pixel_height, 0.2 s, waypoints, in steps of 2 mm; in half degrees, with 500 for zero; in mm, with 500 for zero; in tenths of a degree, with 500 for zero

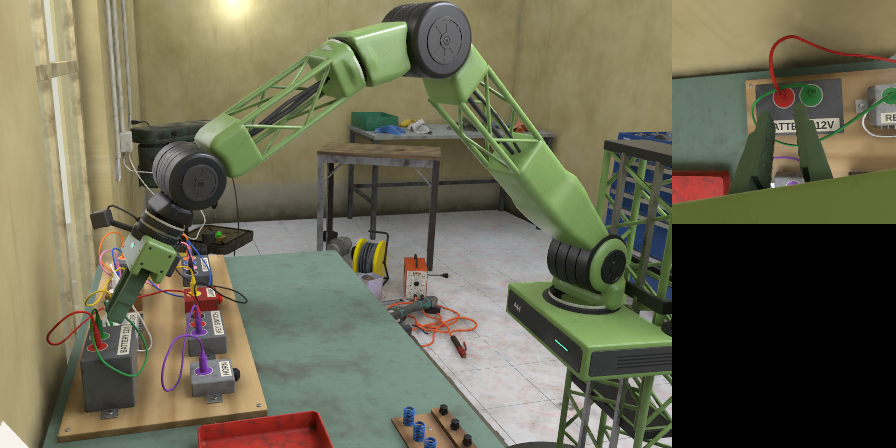R -323 385 832, -46 86 -21, -42 0 91, 21. Base. Camera 1374, 1 27 96, 100 -2 0

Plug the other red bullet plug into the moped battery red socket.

R134295510500500500500 B500500500
